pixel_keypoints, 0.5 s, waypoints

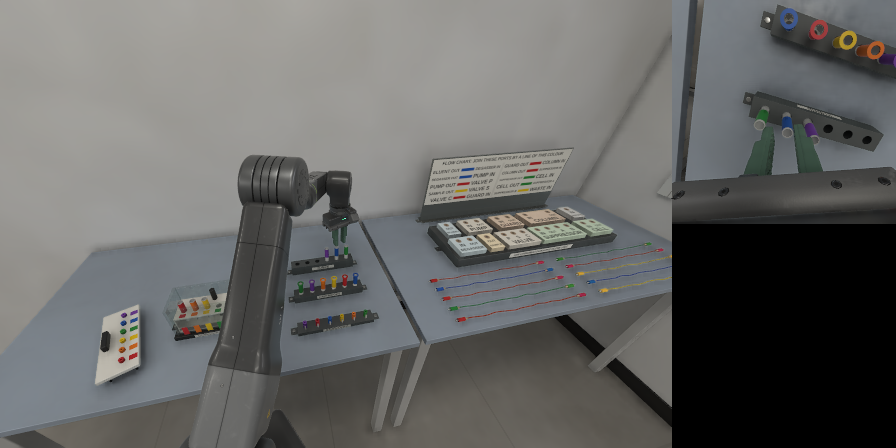R 12 60 911, 0 83 56, -82 32 -47, 21. Base. Camera 691, 0 -83 -56

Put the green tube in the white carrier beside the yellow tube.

R511482526514520524505526525
